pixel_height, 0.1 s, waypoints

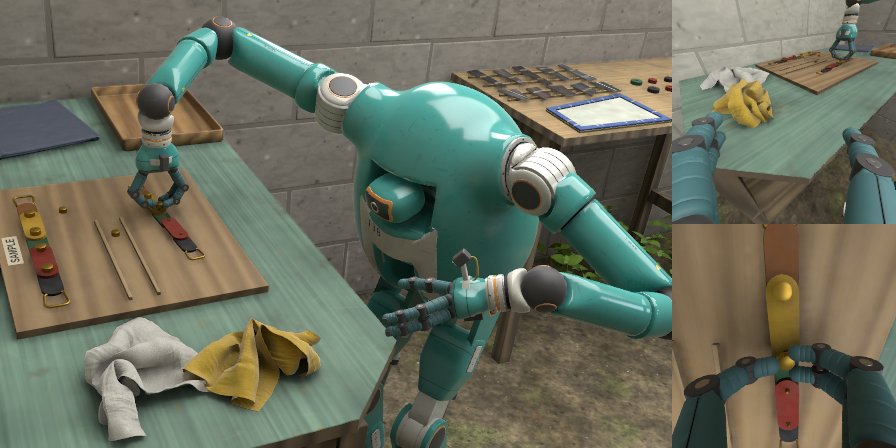R -306 814 1521, 1 100 -1, 84 0 55, 8, tips 0 -13 129, 12 12 131, -12 12 131. L 174 746 1119, -92 33 19, 23 8 97, 126, tips 0 75 145, 12 -74 147, -12 -74 147. Base. Camera 850, 4 48 88, 100 -9 0

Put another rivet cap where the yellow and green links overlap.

R157207032499500501497t500501499i500498499m500498499 L399302104 B500500500
